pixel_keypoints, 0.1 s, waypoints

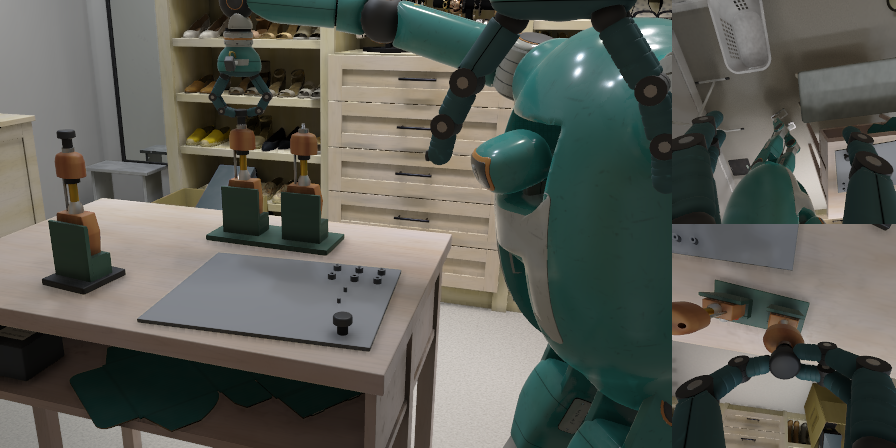R -202 -228 1344, -1 95 31, -100 -3 6, 20, tips 0 -20 129, 12 17 130, -12 18 130. L 142 -47 423, 0 95 30, -87 -15 47, 126, tips 0 75 145, 12 -74 147, -12 -74 147. Base. Camera 466, 0 -95 -31

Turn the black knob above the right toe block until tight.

R403254500409341495401339505t500510495i500493497m500491496 L728122499606378500828410499 B500500500
